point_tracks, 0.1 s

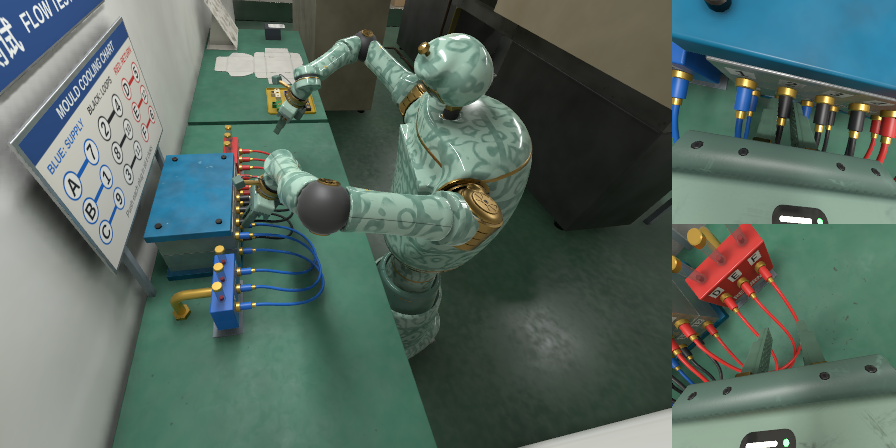R -196 -338 1073, -53 47 71, 26 -70 66, 34. L -254 -12 872, -59 61 53, -18 -74 65, 17. Base. Camera 790, 9 -67 -74
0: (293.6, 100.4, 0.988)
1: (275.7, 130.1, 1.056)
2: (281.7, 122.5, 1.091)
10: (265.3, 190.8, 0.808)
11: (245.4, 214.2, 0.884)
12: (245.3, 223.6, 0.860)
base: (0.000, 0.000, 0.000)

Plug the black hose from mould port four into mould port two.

0: (292.8, 100.7, 0.989)
1: (275.1, 130.4, 1.056)
2: (281.0, 122.8, 1.092)
10: (261.9, 191.5, 0.808)
11: (241.5, 216.6, 0.877)
12: (241.4, 221.8, 0.864)
